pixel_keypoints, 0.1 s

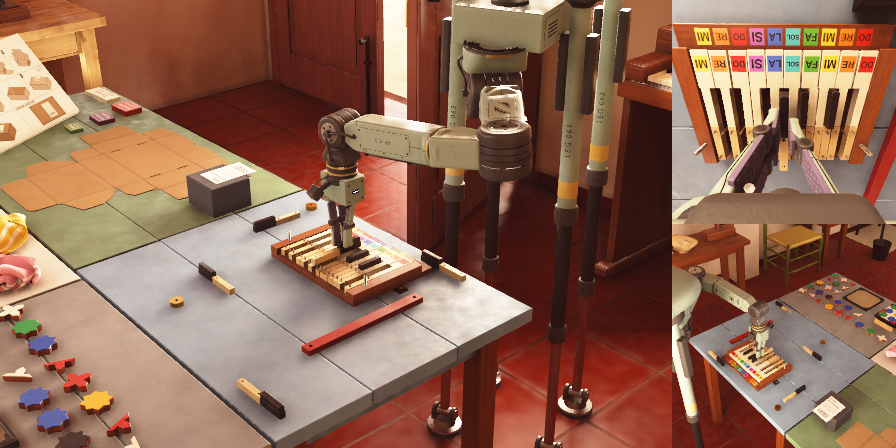R 18 28 2017, 3 89 45, 62 33 -71, 10. Base. Camera 999, -3 -89 -45

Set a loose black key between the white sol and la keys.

R507444501505519499511524503 B500500500
